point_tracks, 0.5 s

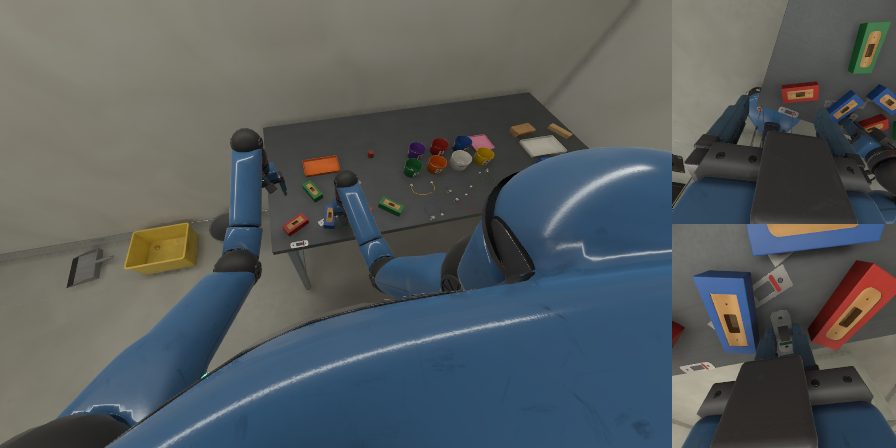R 35 -13 910, 1 56 83, 99 -13 7, 25. L -228 -98 771, 0 49 87, 92 -35 19, 94. Camera 819, 0 -49 -87
0: (344.3, 200.8, 0.810)
1: (338.2, 220.4, 0.909)
2: (349.1, 219.0, 0.912)
10: (258.2, 170.5, 0.666)
11: (284.6, 189.4, 0.782)
12: (252.3, 200.1, 0.760)

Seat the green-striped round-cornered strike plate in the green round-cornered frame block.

0: (336.7, 186.9, 0.783)
1: (331.5, 207.9, 0.883)
2: (341.9, 205.7, 0.888)
10: (258.1, 170.7, 0.665)
11: (284.5, 189.6, 0.781)
12: (252.2, 200.3, 0.758)
